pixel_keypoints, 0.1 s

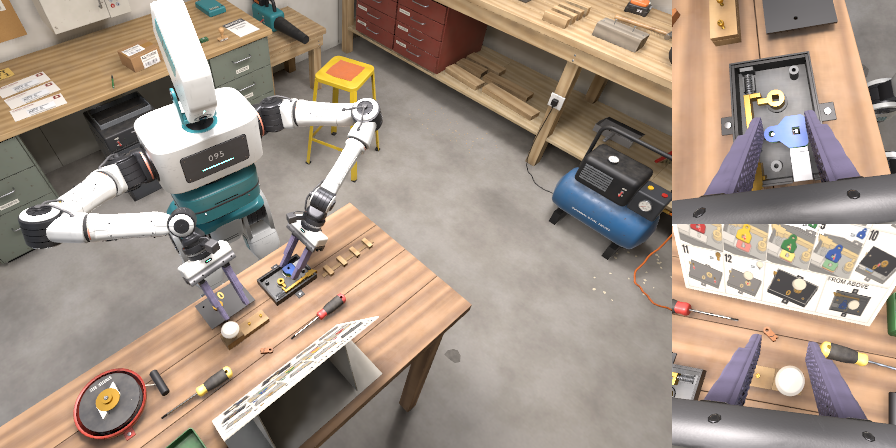R -262 214 1177, 40 85 36, -72 53 -45, 52. L -144 141 1429, -41 81 42, -65 -58 49, 48. Base. Camera 2103, 0 -64 -77

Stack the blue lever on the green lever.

R375566500 L468522503448558501459576505 B500500500
